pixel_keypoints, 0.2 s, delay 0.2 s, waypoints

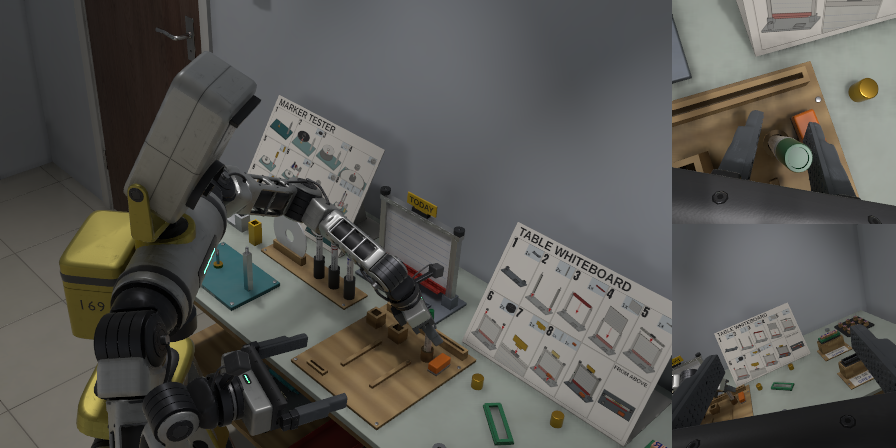R -25 202 1200, 88 -18 44, 46 57 -68, 110. L 211 236 1897, 50 66 57, 21 54 -81, 36. Base. Camera 1310, 2 -83 -55

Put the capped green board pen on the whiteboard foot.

R400752500 L571613501600674501592649501 B500500500
